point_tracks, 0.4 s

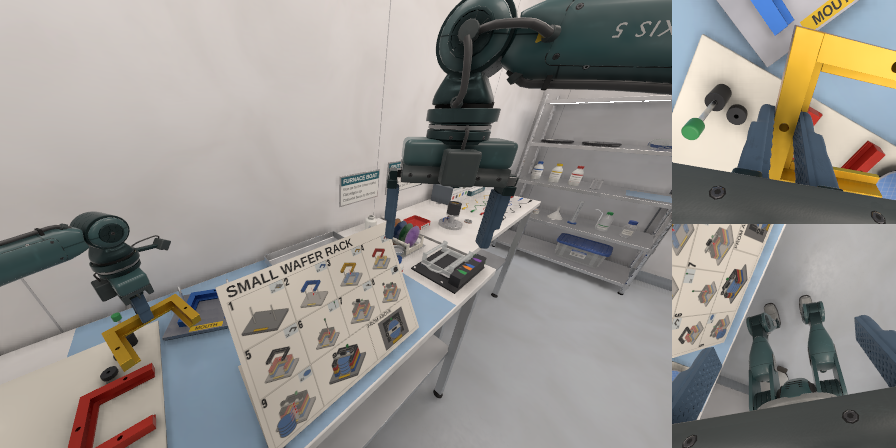R 136 12 307, 0 90 44, 98 9 -19, 110. L -427 198 498, 0 90 44, 82 25 -51, 17. Base. Camera 521, 0 -90 -44
0: (454.6, 138.6, 0.255)
1: (385.8, 227.3, 0.319)
2: (486.7, 236.7, 0.295)
10: (120.2, 268.4, 0.445)
11: (146.2, 316.0, 0.488)
12: (139.7, 308.4, 0.507)
base: (0.000, 0.000, 0.000)

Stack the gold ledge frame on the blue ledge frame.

0: (455.2, 138.9, 0.254)
1: (386.2, 227.5, 0.319)
2: (487.2, 237.0, 0.294)
10: (169.5, 229.9, 0.530)
11: (184.5, 272.7, 0.576)
12: (184.9, 268.4, 0.592)
